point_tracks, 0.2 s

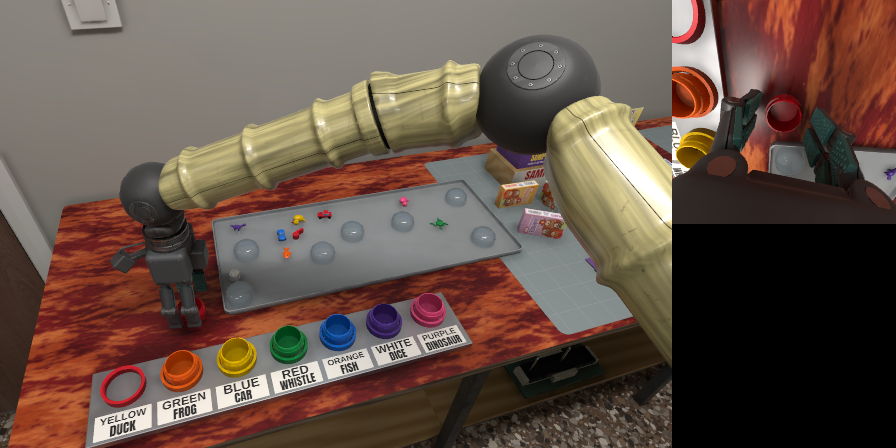R -253 132 753, -2 75 66, -9 -66 75, 66. Camera 647, 3 -75 -66
0: (171.7, 250.5, 0.674)
1: (182.9, 321.1, 0.721)
2: (191.0, 281.5, 0.785)

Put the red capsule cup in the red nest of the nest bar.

0: (173.1, 255.2, 0.681)
1: (184.2, 324.7, 0.728)
2: (192.0, 285.1, 0.792)
